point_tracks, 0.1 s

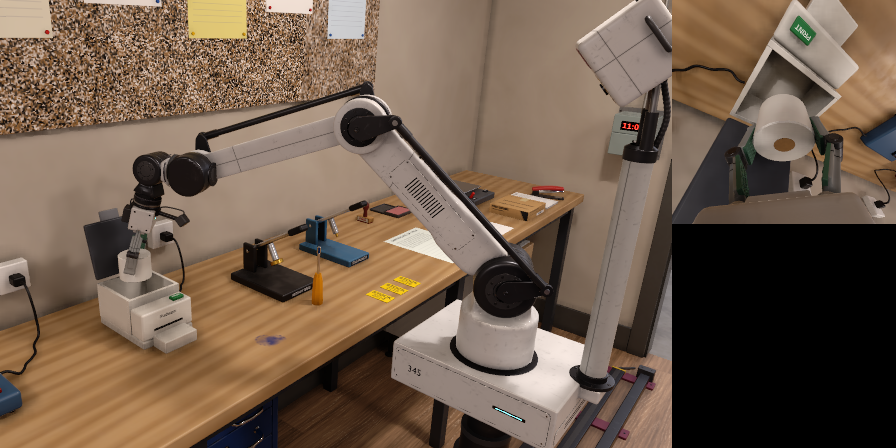R -496 97 1439, -29 91 30, 10 34 -94, 73. Base. Camera 751, 4 -94 -33
0: (142.4, 217.9, 1.403)
1: (137.0, 255.0, 1.483)
2: (128.3, 270.3, 1.395)
base: (0.000, 0.000, 0.000)

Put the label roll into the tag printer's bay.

0: (142.9, 221.9, 1.406)
1: (137.0, 259.5, 1.481)
2: (129.3, 273.4, 1.402)
